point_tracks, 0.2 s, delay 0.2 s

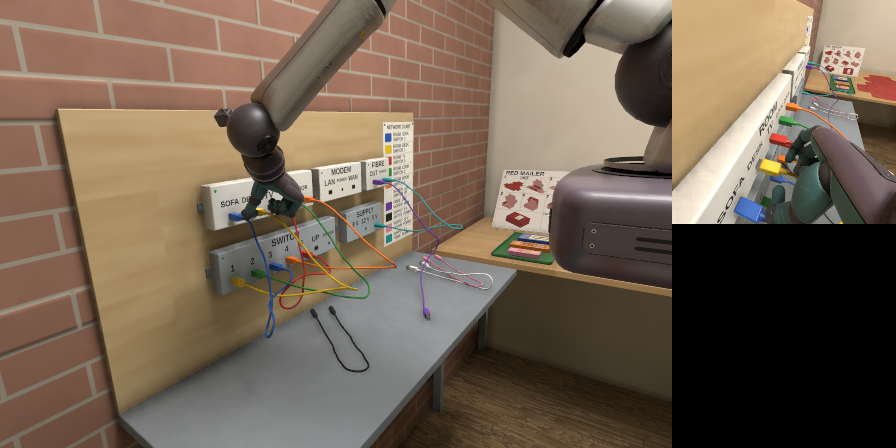R -142 -15 771, -40 75 53, 63 -20 75, 20, tips 18 21 107, 17 69 108, 6 44 73, -10 40 64, -22 40 57. Base. Camera 1278, -4 -97 -24
0: (283.2, 165.5, 0.707)
1: (255.2, 217.4, 0.755)
2: (270.8, 213.6, 0.786)
3: (0.018, 0.021, 0.107)
4: (0.017, 0.069, 0.108)
5: (0.006, 0.044, 0.073)
6: (-0.010, 0.040, 0.064)
7: (-0.022, 0.040, 0.057)
base: (0.000, 0.000, 0.000)

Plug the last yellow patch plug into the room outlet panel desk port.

0: (284.7, 166.2, 0.704)
1: (257.2, 217.8, 0.754)
2: (270.8, 214.3, 0.781)
3: (0.016, 0.025, 0.106)
4: (0.017, 0.068, 0.108)
5: (0.006, 0.044, 0.074)
6: (-0.010, 0.040, 0.066)
7: (-0.021, 0.040, 0.059)
